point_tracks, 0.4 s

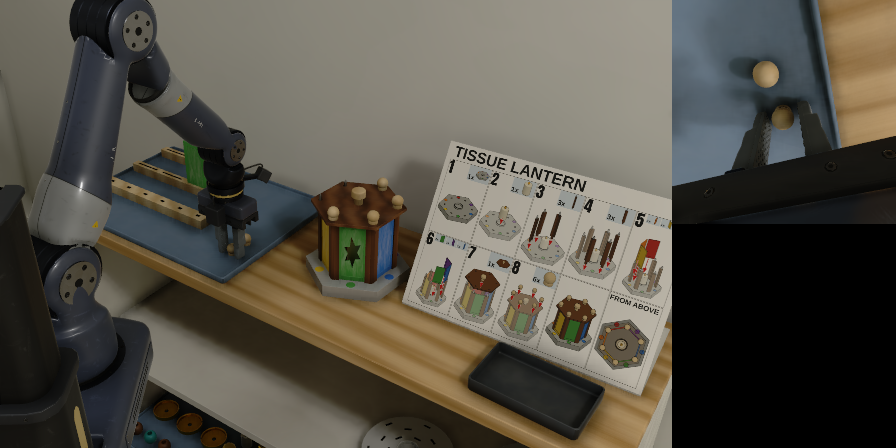R -204 48 1479, 0 85 53, 83 30 -48, 30. Base. Camera 842, 1 -85 -53
0: (225.6, 194.4, 1.416)
1: (220.8, 243.7, 1.491)
2: (240.2, 251.7, 1.467)
base: (0.000, 0.000, 0.000)

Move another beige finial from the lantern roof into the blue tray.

0: (226.5, 184.2, 1.403)
1: (220.0, 233.9, 1.481)
2: (242.8, 243.1, 1.453)
